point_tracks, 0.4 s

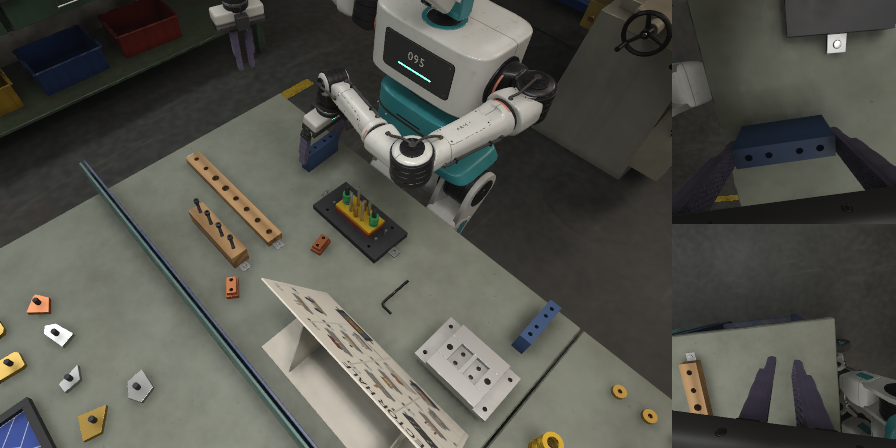R -252 -449 1281, -1 58 81, 89 -37 28, 22. L -45 -216 1300, -16 45 88, -69 59 -42, 120. Base. Camera 983, 1 -58 -82
0: (237.8, 21.6, 1.183)
1: (237.6, 64.1, 1.275)
2: (251.8, 60.0, 1.287)
10: (324.7, 119.3, 1.194)
11: (301.1, 159.8, 1.270)
12: (336.0, 134.3, 1.329)
base: (0.000, 0.000, 0.000)

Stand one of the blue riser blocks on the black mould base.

0: (237.7, 21.6, 1.183)
1: (237.6, 64.1, 1.275)
2: (251.8, 60.0, 1.287)
10: (324.6, 111.0, 1.171)
11: (301.9, 151.8, 1.250)
12: (334.9, 127.9, 1.304)
